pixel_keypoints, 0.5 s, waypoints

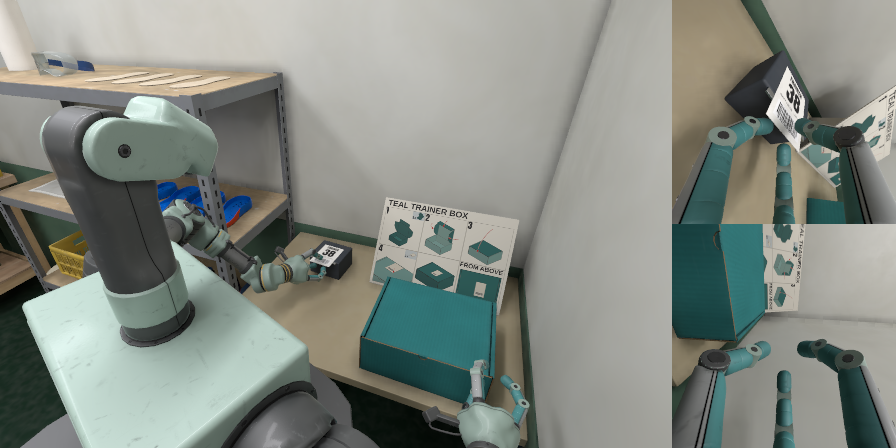R 288 290 660, 39 -42 82, 44 -70 -56, 36, tips 0 -26 146, 23 13 146, -23 13 146. L -61 138 1200, 61 -8 78, 15 -96 -22, 29, tips 0 23 147, 20 -11 147, -19 -11 147. Base. Camera 800, -1 -86 -51

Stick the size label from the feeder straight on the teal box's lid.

R649816499642737497661720502t500500500i500500500m499500500 L458566504483550505481565503t500495500i496502500m504503500 B501500500
